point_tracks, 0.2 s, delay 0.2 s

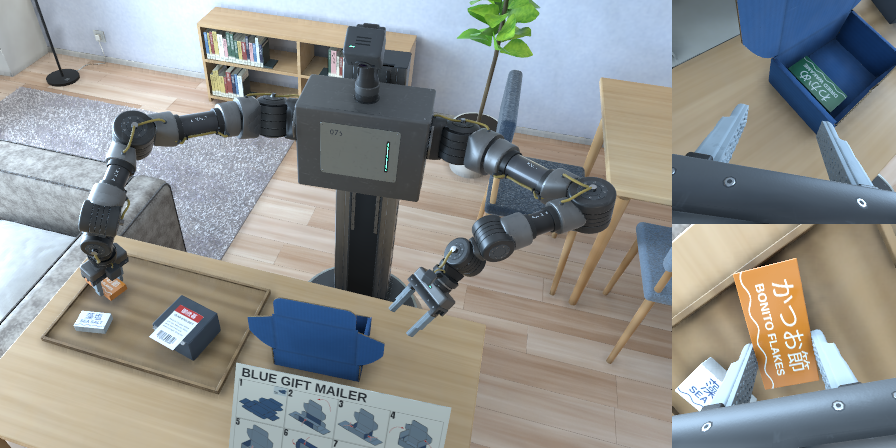R -615 163 1528, -18 62 76, 60 -55 59, 53. L 160 226 1338, -65 72 24, -45 -62 65, 70. Base. Camera 1227, 1 -73 -69
0: (102.4, 257.6, 1.436)
1: (97.1, 291.4, 1.506)
2: (119.6, 275.0, 1.549)
10: (437.4, 283.0, 1.309)
11: (392.7, 304.6, 1.367)
12: (412.5, 332.2, 1.309)
base: (0.000, 0.000, 0.000)

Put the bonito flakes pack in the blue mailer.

0: (98.3, 244.8, 1.399)
1: (94.5, 278.9, 1.472)
2: (114.6, 264.6, 1.509)
10: (437.6, 282.9, 1.309)
11: (392.8, 304.5, 1.367)
12: (412.7, 332.1, 1.309)
